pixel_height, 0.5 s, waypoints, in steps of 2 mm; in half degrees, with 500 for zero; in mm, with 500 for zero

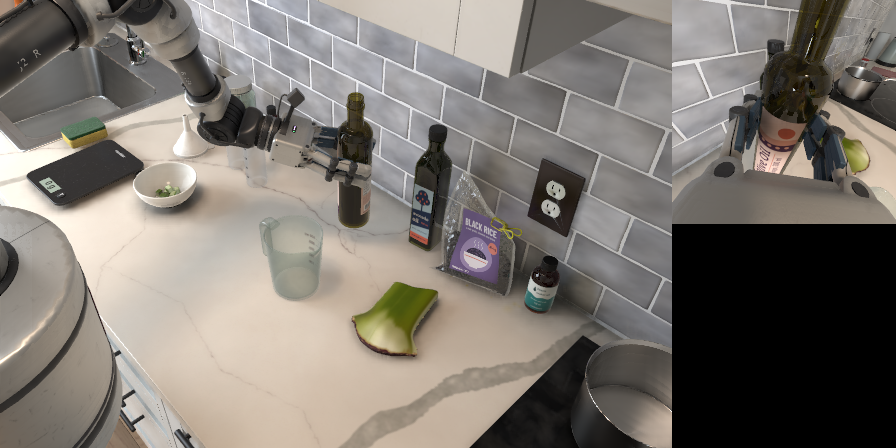R 41 621 917, 96 27 -11, -15 13 -98, 60. Camera 1738, 0 64 77, 100 0 0

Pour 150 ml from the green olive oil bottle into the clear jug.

R326154559542500497490
